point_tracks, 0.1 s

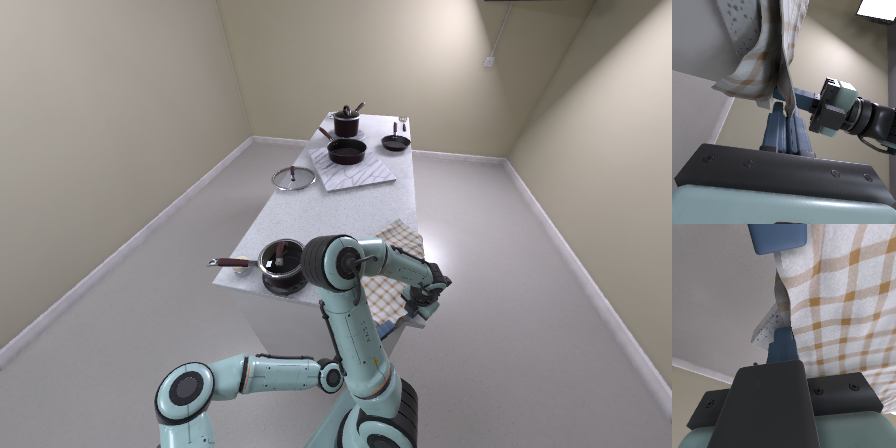R 250 287 724, 8 67 74, -61 -55 57, 0. L 159 309 673, 80 -30 52, 10 -79 -60, 5. Camera 1623, 0 -72 -69
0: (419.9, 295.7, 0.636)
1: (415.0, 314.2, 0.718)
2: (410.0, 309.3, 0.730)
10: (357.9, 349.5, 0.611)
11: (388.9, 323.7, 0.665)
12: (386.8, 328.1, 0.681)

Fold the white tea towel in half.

0: (419.5, 296.1, 0.638)
1: (414.7, 314.5, 0.720)
2: (409.7, 309.7, 0.732)
10: (356.5, 337.7, 0.594)
11: (387.5, 313.0, 0.653)
12: (386.4, 317.4, 0.664)
